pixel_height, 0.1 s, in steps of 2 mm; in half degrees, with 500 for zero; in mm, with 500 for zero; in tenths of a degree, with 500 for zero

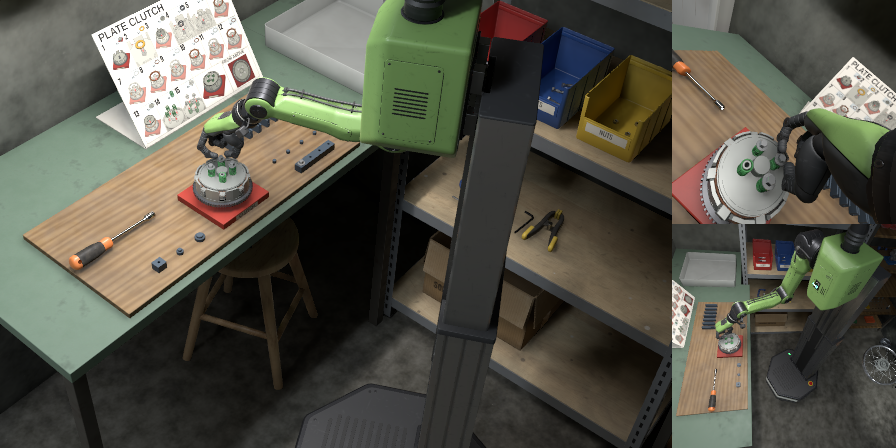R -209 1354 1636, 0 100 0, -88 0 47, 0, tips 8 36 107, 27 56 108, 6 44 69, -10 41 62. Base. Camera 2317, 3 69 73, 100 -4 0

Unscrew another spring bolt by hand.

R221157482500500500504t509497499i492504500m500500499r500500499
